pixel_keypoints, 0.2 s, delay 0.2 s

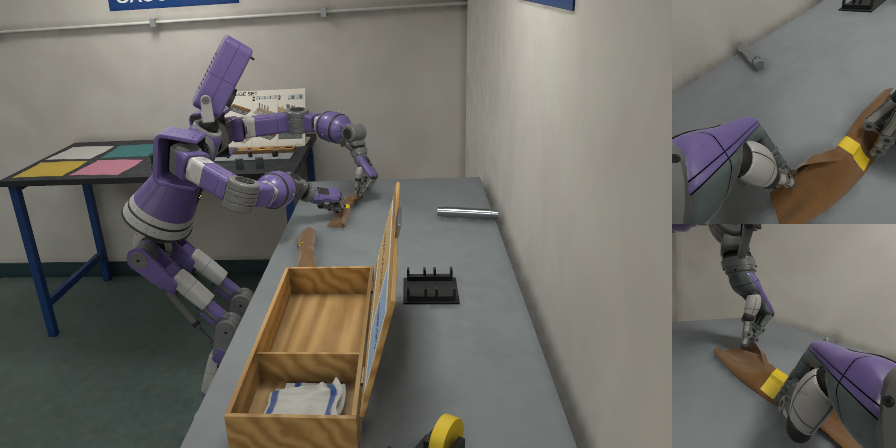R 2 -46 2174, 30 66 69, 94 -34 -8, 0, tips 21 44 80, 17 47 124, 6 44 74, -10 40 66. L 84 -113 2266, -33 90 28, -85 -42 33, 0, tips 15 -40 126, 16 -53 126, 6 -45 63, -11 -43 56. Base. Camera 1628, -6 -93 -37

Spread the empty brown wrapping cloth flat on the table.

R489444500497481500502478500t501501501i499502501m500500500r500501501 L534409500520451500524454500t504463482i507535481m500500500r500500500 B500500500
